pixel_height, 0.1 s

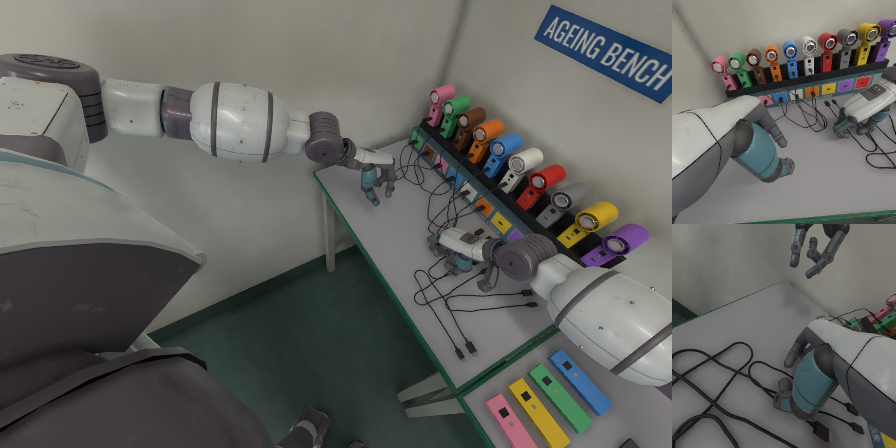R 304 745 388, -5 100 7, -54 -9 84, 10, tips 24 36 132, 26 80 135, 9 54 93. L 125 612 516, 24 94 -25, -77 2 -64, 11, tips 22 -36 153, 23 -81 155, 8 -54 92. Base. Camera 744, 0 82 57, 100 0 0

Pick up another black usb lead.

R440260000500500500494t500504501i500496500m500501500 L381194132500500500501i500500500m500500500 B500500500
